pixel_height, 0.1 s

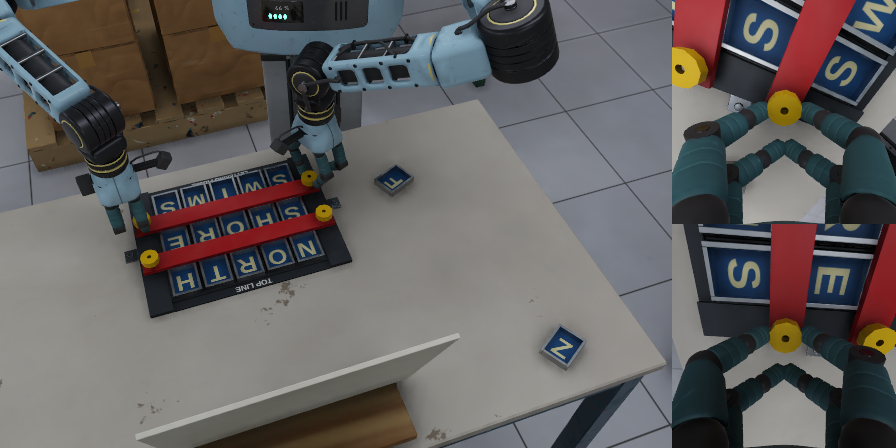R -342 857 696, 0 100 0, 39 0 -92, 22, tips 19 -18 130, 19 20 131, -19 5 125, -19 -5 125. L -32 858 810, 1 100 1, -66 0 75, 22, tips 19 19 130, 19 -19 130, -19 -5 125, -19 6 126. Base. Camera 900, 0 78 63, 100 0 0

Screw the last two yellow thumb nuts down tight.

R130216043500554500484t499529485i500455470m500472480r500528480 L319174042500554500483t500470484i500541472m500526480r500473480 B500500500
